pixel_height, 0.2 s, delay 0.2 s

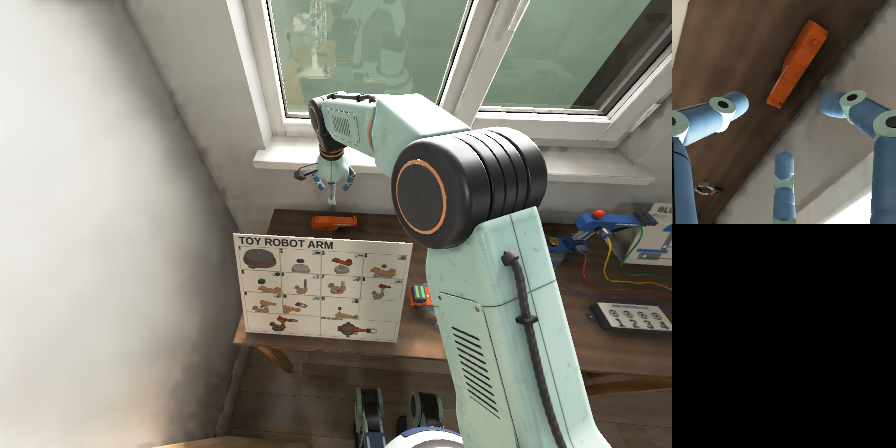R -9 494 518, 1 99 13, 4 -13 99, 64, tips 0 -40 146, 34 20 146, -34 20 146. Base. Camera 724, 0 78 63, 100 0 0

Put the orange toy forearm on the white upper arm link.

R330204143500500500501t500500500i500500500m500500500 B500500500
